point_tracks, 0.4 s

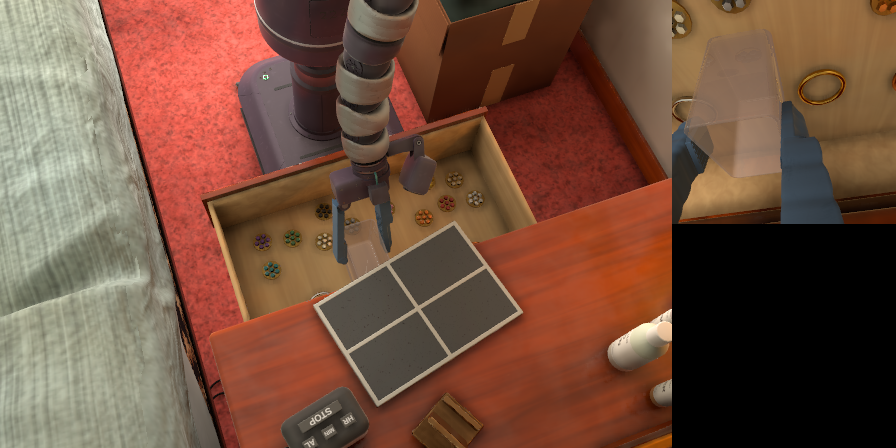R 88 38 1360, 16 75 64, 95 -30 12, 73. Camera 1364, 0 -38 -92
0: (373.2, 194.4, 1.284)
1: (358.1, 250.2, 1.355)
2: (403.5, 235.6, 1.366)

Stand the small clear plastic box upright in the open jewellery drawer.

0: (373.2, 194.8, 1.284)
1: (350.8, 252.9, 1.354)
2: (411.2, 233.2, 1.368)
